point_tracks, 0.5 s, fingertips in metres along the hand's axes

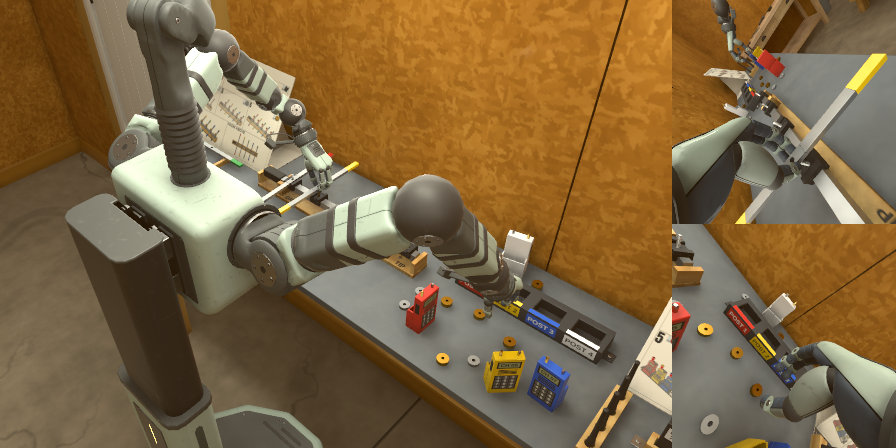R 316 164 1177, 2 76 65, 67 -50 56, 33, tips 13 17 104, 20 62 105, 5 62 105, -8 34 55. L -45 -102 1564, 5 76 65, -70 -44 57, 9, tips 13 -28 104, 20 -51 105, 5 -50 105, -8 -36 46. Base. Camera 1031, -2 -76 -65
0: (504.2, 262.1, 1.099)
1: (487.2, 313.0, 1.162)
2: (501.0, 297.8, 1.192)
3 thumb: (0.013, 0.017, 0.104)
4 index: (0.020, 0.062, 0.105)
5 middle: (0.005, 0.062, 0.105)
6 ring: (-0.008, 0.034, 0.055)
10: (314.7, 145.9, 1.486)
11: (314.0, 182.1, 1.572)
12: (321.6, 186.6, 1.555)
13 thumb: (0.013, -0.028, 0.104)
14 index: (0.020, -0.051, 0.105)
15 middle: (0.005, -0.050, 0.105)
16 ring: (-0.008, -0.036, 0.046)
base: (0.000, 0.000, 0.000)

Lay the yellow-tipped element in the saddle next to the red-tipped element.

0: (504.2, 262.2, 1.099)
1: (487.3, 313.1, 1.162)
2: (501.0, 297.9, 1.192)
4 index: (0.020, 0.063, 0.105)
5 middle: (0.005, 0.063, 0.105)
6 ring: (-0.008, 0.034, 0.056)
10: (315.1, 151.8, 1.497)
11: (315.7, 188.1, 1.581)
12: (320.8, 191.2, 1.569)
13 thumb: (0.014, -0.040, 0.100)
14 index: (0.019, -0.045, 0.103)
15 middle: (0.005, -0.043, 0.102)
16 ring: (-0.008, -0.036, 0.047)
